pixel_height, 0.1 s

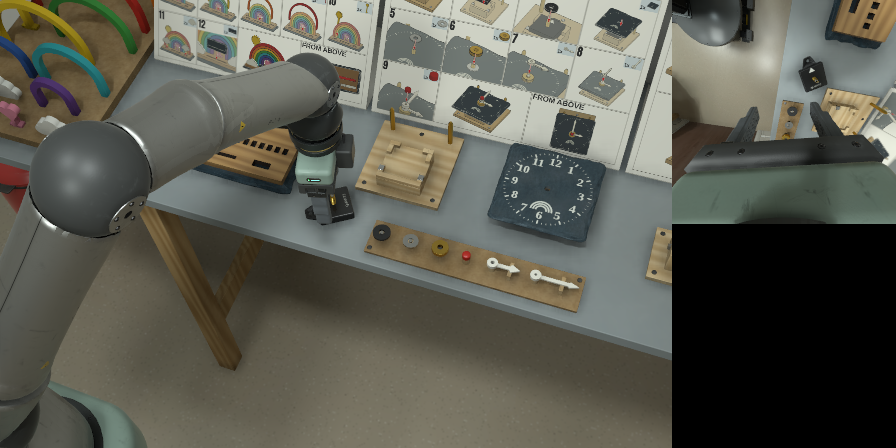R -107 996 692, 0 100 0, 11 0 99, 74. Camera 1150, -8 84 54, 100 9 0

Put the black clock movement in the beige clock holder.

R325176137500482500500
